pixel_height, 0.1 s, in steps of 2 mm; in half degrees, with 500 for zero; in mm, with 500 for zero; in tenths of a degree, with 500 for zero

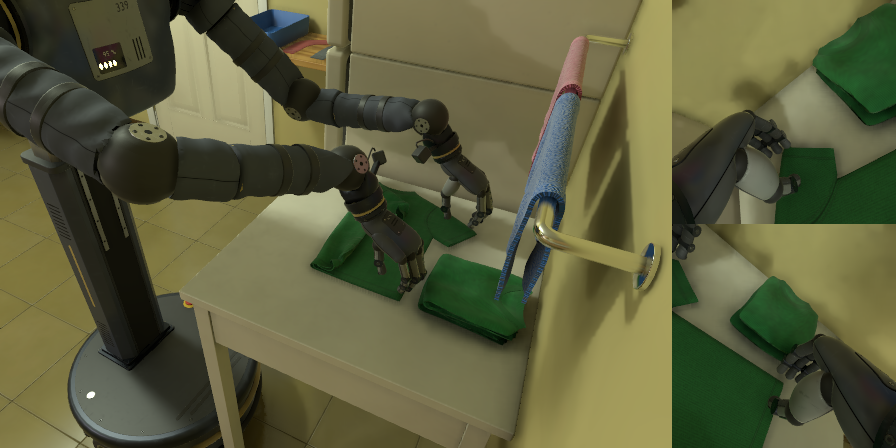R 127 578 607, -2 100 1, 90 2 -44, 31, tips 15 24 124, 21 70 125, 4 70 125, -12 71 122, -27 73 109. L 283 579 781, 0 100 0, -90 0 43, 36, tips 15 -21 124, 21 -73 126, 4 -73 126, -12 -73 122, -27 -75 109. Base. Camera 1422, 2 61 79, 100 -4 0

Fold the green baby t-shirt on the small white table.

R393276417500501501499t500500500i500500500m500500500r500499500l500500500 L458220417500499500501t500500500i500501500m500501500r500501500l500500500
